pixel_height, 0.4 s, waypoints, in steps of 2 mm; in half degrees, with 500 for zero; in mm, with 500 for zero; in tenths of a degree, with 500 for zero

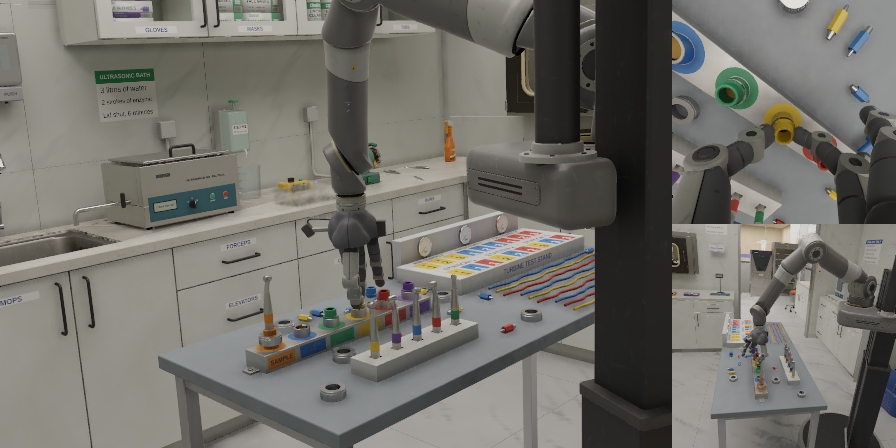R 17 440 1500, 1 100 3, 20 -3 98, 17, tips 0 -21 175, 30 95 177, 0 19 177, -30 102 174. Base. Camera 1338, -1 19 98, 100 6 0

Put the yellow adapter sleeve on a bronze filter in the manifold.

R357296447500500500486t500518493i500500500m500472487r500506496 B500500500
